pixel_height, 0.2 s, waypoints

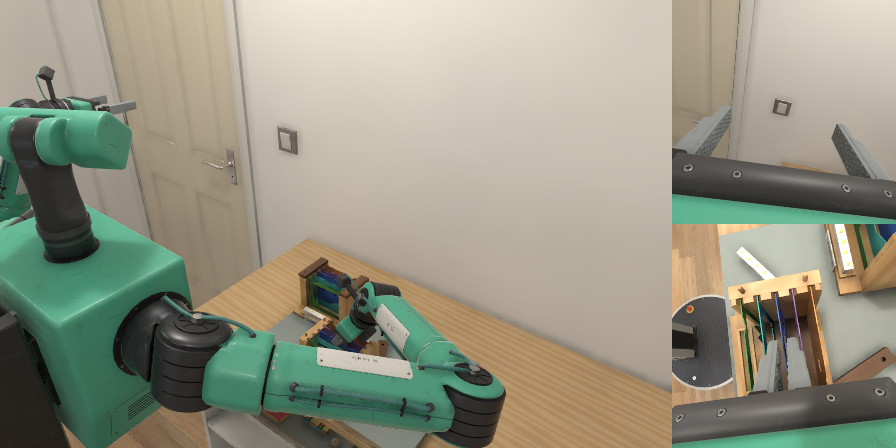R -4 875 947, -43 84 34, 62 0 78, 8. L -545 382 1257, 58 7 81, 81 -5 -58, 110. Base. Camera 1009, -1 50 86, 100 1 0

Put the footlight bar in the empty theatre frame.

R336328163498505499501 L115102626500500500500 B500500500
